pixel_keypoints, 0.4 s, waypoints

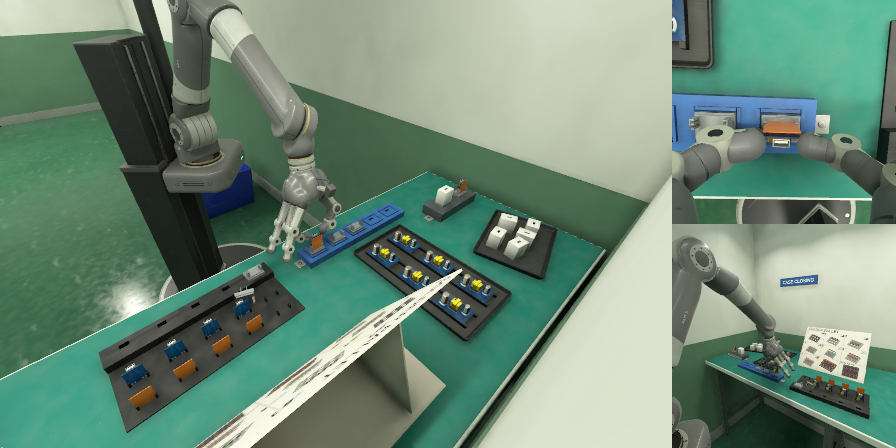R -53 29 772, 13 89 43, -77 36 -52, 24, tips 0 -27 158, 30 101 173, 0 21 160, -30 110 169. Base. Camera 564, 0 -80 -61

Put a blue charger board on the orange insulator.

R470449501486510503470522497t500499500i500501500m500502500r500500500 B500500500
